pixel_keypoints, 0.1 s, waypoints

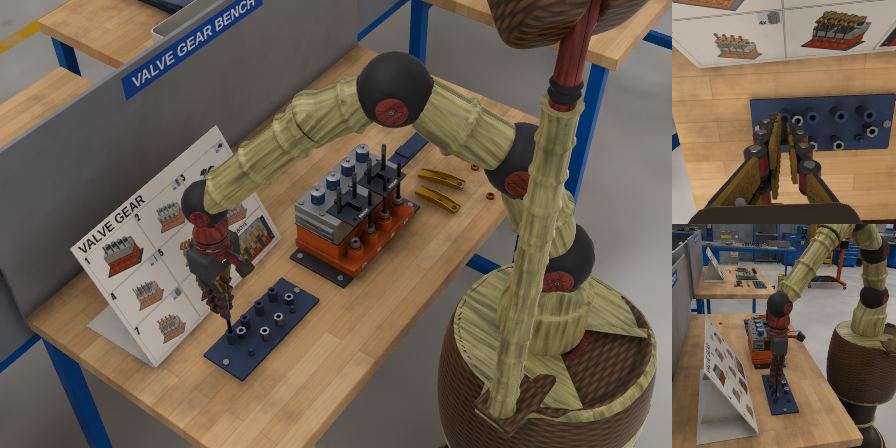R -218 157 1700, 2 69 72, 60 -59 55, 6. Base. Camera 1451, -2 -69 -72

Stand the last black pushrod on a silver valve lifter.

R379550493383617495390607493 B501499500
